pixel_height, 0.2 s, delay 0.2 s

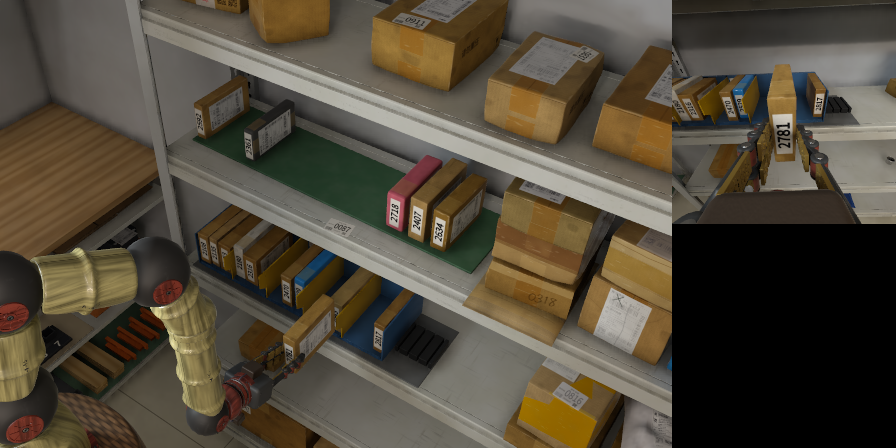R -99 1340 1057, 53 34 78, 83 0 -56, 32. Base. Camera 1483, 0 67 75, 100 0 0

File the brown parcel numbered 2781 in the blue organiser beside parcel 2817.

R317377090499501500468 B500500500
